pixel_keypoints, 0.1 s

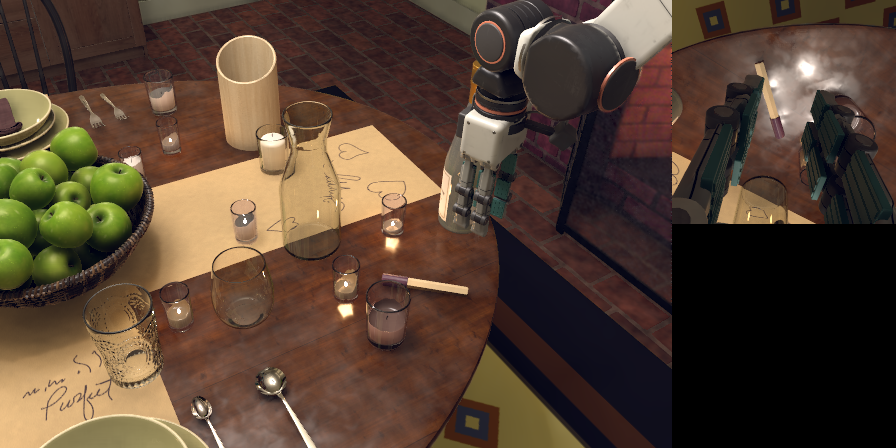R 202 -22 904, 0 77 64, -64 49 -59, 39. Camera 778, -1 -77 -64

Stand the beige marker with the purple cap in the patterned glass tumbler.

R656392539651479537635513534
